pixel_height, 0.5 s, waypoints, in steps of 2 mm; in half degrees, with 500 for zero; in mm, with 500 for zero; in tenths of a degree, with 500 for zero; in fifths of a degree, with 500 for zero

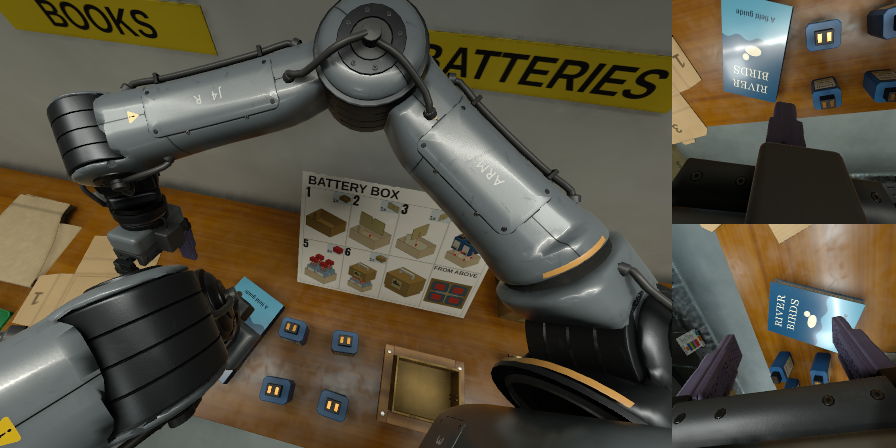R -298 466 172, -8 93 -36, 26 37 89, 94. L -158 463 66, -10 99 6, 82 12 -56, 0. Base. Head -48 60. Camera 1574, 0 86 51, 100 0 0

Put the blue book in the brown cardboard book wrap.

R188285517 L248341518500500500501 B500500500
